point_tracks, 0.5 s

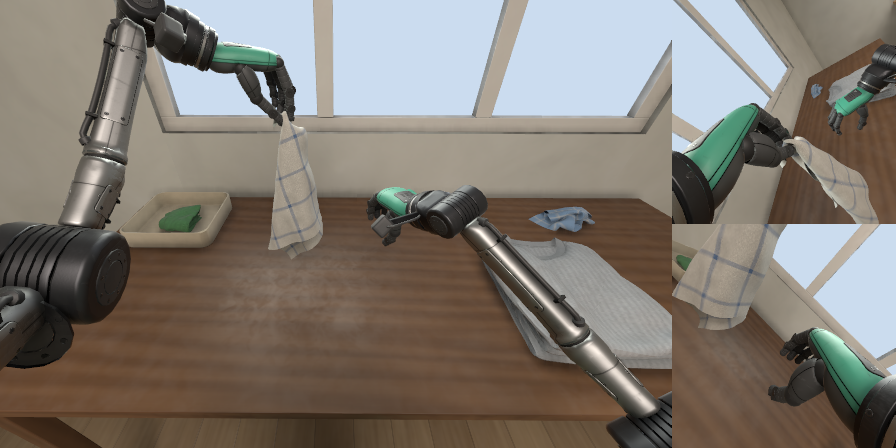R 94 7 592, -13 54 83, -33 -81 48, 52, tips 15 13 124, 21 80 126, 4 80 125, -13 80 121, -28 83 109. L -92 -193 489, 34 65 69, -83 54 -10, 0, tips 15 -39 125, 21 -54 125, 4 -51 127, -13 -47 121, -28 -49 110. Base. Head 0 32. Camera 1368, 0 -81 -59
0: (396.4, 190.4, 0.493)
1: (385.8, 240.4, 0.575)
2: (372.1, 212.9, 0.610)
3: (0.015, 0.013, 0.124)
4: (0.021, 0.080, 0.126)
5: (0.004, 0.080, 0.125)
6: (-0.013, 0.080, 0.121)
7: (-0.028, 0.083, 0.109)
10: (244.8, 39.4, 0.406)
11: (278.0, 116.9, 0.488)
12: (287.6, 111.2, 0.490)
13: (0.015, -0.039, 0.125)
14: (0.021, -0.054, 0.125)
15: (0.004, -0.051, 0.127)
16: (-0.013, -0.047, 0.121)
17: (-0.028, -0.049, 0.110)
base: (0.000, 0.000, 0.000)
head: (0.000, 0.559)

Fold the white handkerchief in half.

0: (393.3, 190.1, 0.496)
1: (383.2, 239.8, 0.579)
2: (369.6, 212.7, 0.613)
3: (0.015, 0.014, 0.125)
5: (0.004, 0.080, 0.126)
6: (-0.013, 0.081, 0.121)
10: (244.3, 39.0, 0.407)
11: (277.9, 116.6, 0.487)
12: (287.6, 111.0, 0.489)
13: (0.017, -0.056, 0.118)
14: (0.020, -0.046, 0.122)
15: (0.004, -0.044, 0.124)
17: (-0.028, -0.050, 0.110)
